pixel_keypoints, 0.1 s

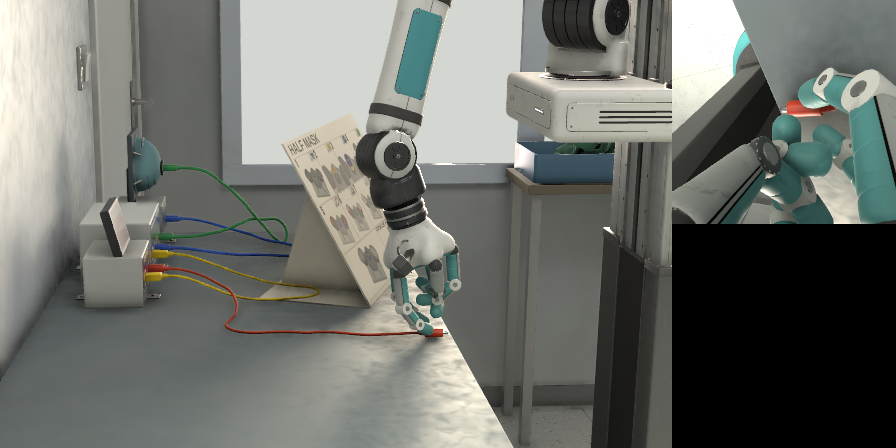R 153 134 1610, 33 92 22, -34 -10 94, 33, tips 0 31 90, 29 -9 147, 18 25 146, 8 -8 129, 18 4 106. Base. Camera 515, 1 -98 -22

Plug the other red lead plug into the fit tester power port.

R579530501614648500597638502t500496510i500500500m500500500r504492490l503503491 B500500500
